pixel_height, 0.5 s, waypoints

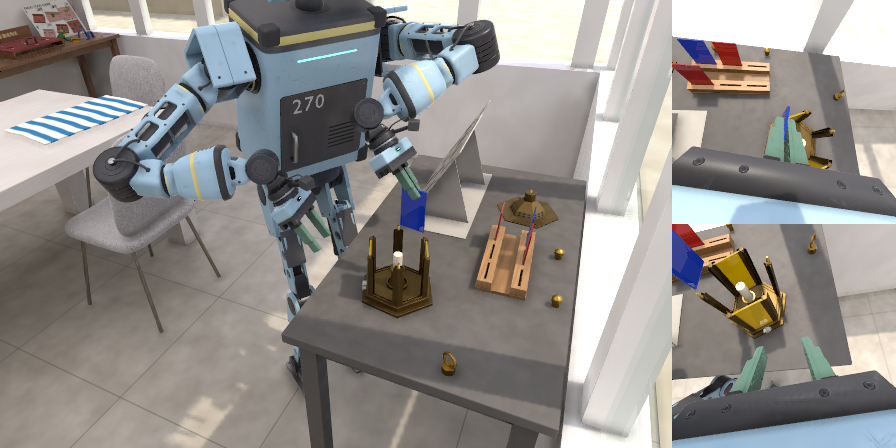R -63 631 898, 55 81 -20, -35 0 -94, 50. L 160 555 962, 52 77 -38, -59 0 -81, 3. Base. Camera 806, -2 55 84, 100 4 0

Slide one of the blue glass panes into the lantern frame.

R319238174 L415196241500500500497 B500500500
